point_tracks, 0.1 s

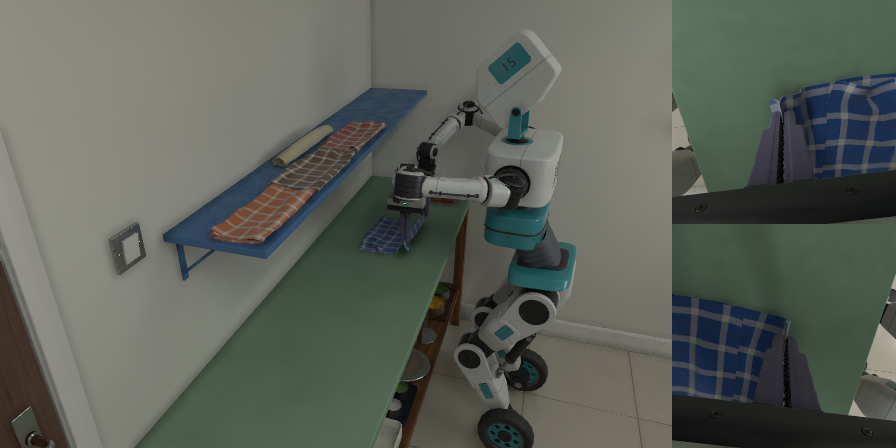R 357 -47 2171, 3 90 44, 93 13 -33, 3. L 254 53 1981, 3 89 45, -93 -13 33, 3. Base. Camera 999, -4 -90 -44
0: (425.1, 183.5, 2.118)
1: (421.1, 210.9, 2.174)
2: (426.7, 211.6, 2.167)
10: (405.3, 207.9, 1.927)
11: (401.4, 237.1, 1.984)
12: (407.5, 237.9, 1.977)
base: (0.000, 0.000, 0.000)

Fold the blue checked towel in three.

0: (419.5, 180.1, 2.120)
1: (415.7, 207.6, 2.177)
2: (421.9, 208.3, 2.168)
10: (400.7, 204.2, 1.927)
11: (396.9, 233.5, 1.985)
12: (403.8, 234.4, 1.976)
